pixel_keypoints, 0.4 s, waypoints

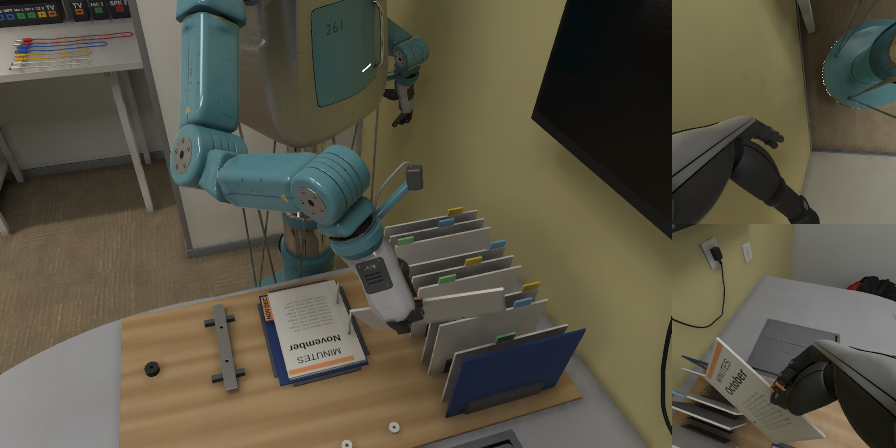R 102 104 687, 40 29 87, 15 91 -38, 0, tips 15 39 124, 21 54 125, 4 53 125. L 138 -332 1455, -54 4 84, -64 -67 -38, 96, tips 15 12 123, 21 -106 124, 4 -106 125. Base. Camera 1592, 2 -75 -66

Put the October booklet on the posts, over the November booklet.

R462635609518610575518630584t501516494i500492497m500495499 L575310500 B500500500
